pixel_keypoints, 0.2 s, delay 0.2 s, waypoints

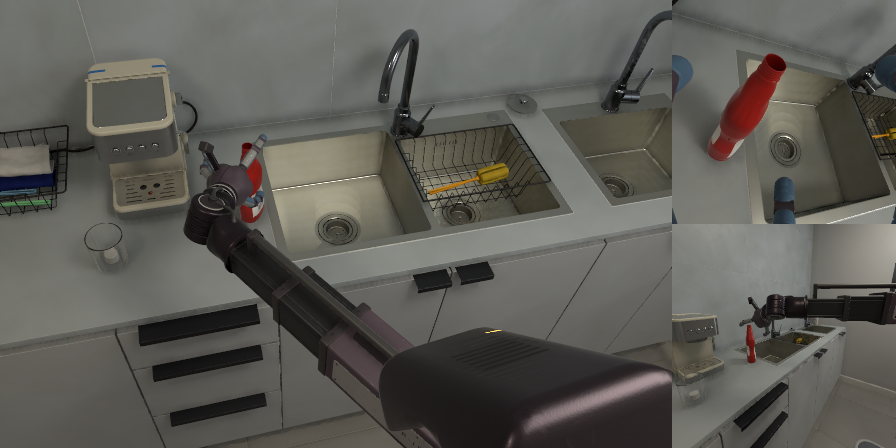R -194 -123 1271, 13 -46 88, 99 15 -6, 130, tips 0 -73 147, 63 36 147, -63 37 146. Camera 1140, 5 -65 -76

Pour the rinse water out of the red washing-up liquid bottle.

R393473531374428528444443528t500501499i500500500m500500500
